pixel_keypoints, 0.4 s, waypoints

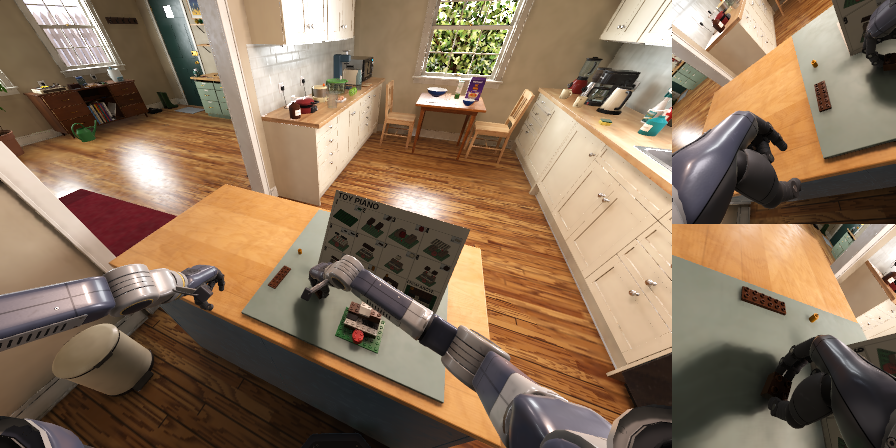R -51 221 749, 0 75 66, -58 -54 61, 27, tips 15 25 124, 24 67 125, 6 68 126, -10 40 66, -21 39 59. L -324 194 602, -1 75 66, -12 65 -75, 25, tips 14 -19 124, 15 -75 125, 6 -43 74, -10 -41 66, -21 -40 59. Base. Camera 1554, 0 -75 -66

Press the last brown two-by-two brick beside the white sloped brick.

R482554471486594481481584468t505542480i497477492m499481491r500500496l501501496 L362565500374620495385593505t500500500i500501500m500500500r500500500l500500500 B500500500
